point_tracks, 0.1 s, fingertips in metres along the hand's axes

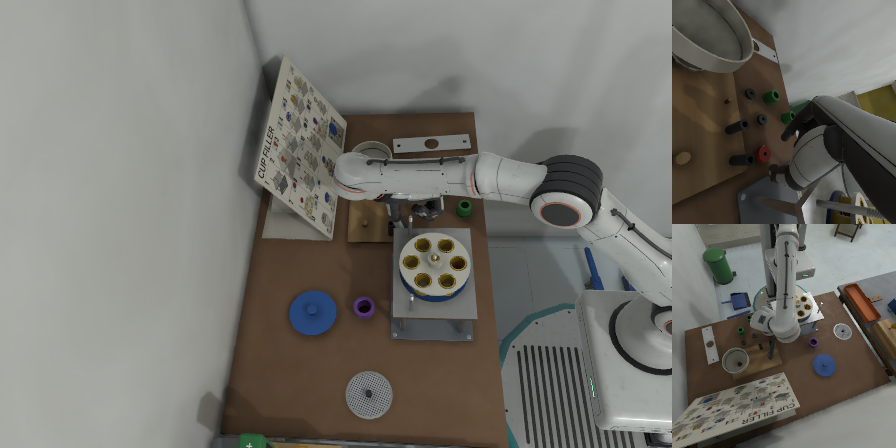R 209 0 1296, 31 72 63, 77 -58 28, 32, tips 21 29 177, 22 104 178, 9 61 105, -14 57 94, -30 55 85. Base. Camera 1173, -10 -54 -84
0: (407.8, 186.4, 1.221)
1: (410.8, 228.8, 1.289)
2: (425.9, 216.9, 1.303)
3 thumb: (0.021, 0.029, 0.177)
4 index: (0.022, 0.104, 0.178)
5 middle: (0.009, 0.061, 0.105)
6 ring: (-0.014, 0.057, 0.094)
7 little: (-0.030, 0.055, 0.085)
base: (0.000, 0.000, 0.000)

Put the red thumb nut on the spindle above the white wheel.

0: (407.5, 186.9, 1.224)
1: (410.4, 229.3, 1.292)
2: (425.4, 217.4, 1.306)
4 index: (0.022, 0.103, 0.178)
5 middle: (0.008, 0.062, 0.105)
6 ring: (-0.014, 0.057, 0.093)
7 little: (-0.030, 0.055, 0.084)
base: (0.000, 0.000, 0.001)
